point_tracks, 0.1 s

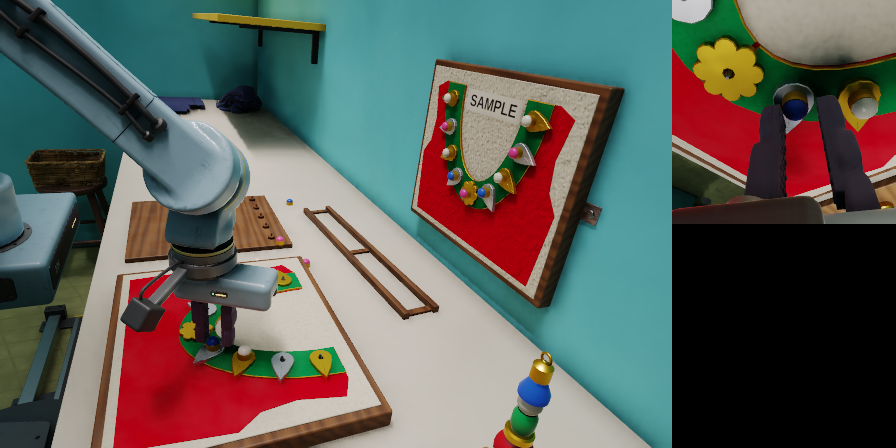R -149 124 498, -9 90 42, 99 13 -8, 20. Base. Camera 385, 8 -91 -41
0: (201.8, 237.6, 0.447)
1: (189.7, 327.0, 0.499)
2: (222.8, 332.4, 0.496)
base: (0.000, 0.000, 0.000)

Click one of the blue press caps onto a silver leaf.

0: (201.5, 235.0, 0.446)
1: (186.2, 324.4, 0.498)
2: (226.1, 330.8, 0.494)
